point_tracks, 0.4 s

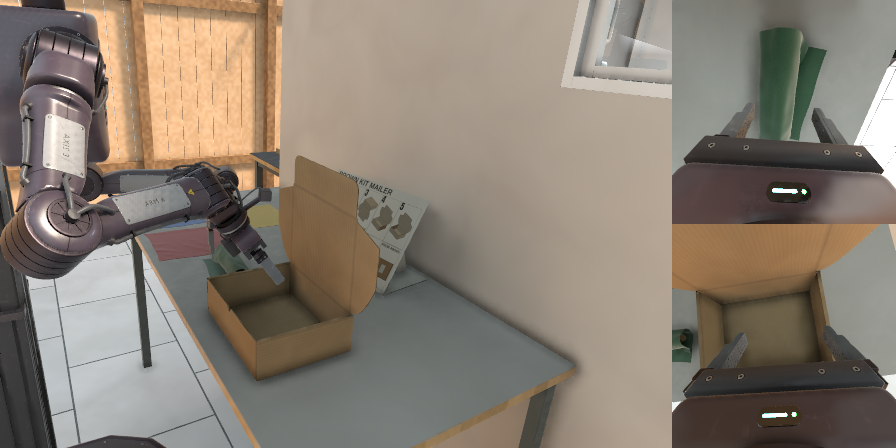R -149 93 1044, 45 71 55, 47 33 -82, 110. L -325 69 1429, -5 94 34, -88 12 -47, 83. Base. Camera 1461, 6 -94 -34
0: (236.1, 226.7, 0.979)
1: (256.7, 253.9, 1.097)
2: (277.8, 278.1, 0.991)
10: (225.6, 208.2, 1.388)
11: (209.4, 248.7, 1.405)
12: (243.2, 243.8, 1.454)
base: (0.000, 0.000, 0.000)

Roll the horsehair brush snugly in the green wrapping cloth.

0: (236.4, 226.7, 0.979)
1: (256.9, 254.0, 1.098)
2: (278.1, 278.1, 0.992)
10: (235.9, 207.5, 1.403)
11: (214.5, 246.1, 1.411)
12: (248.8, 244.9, 1.465)
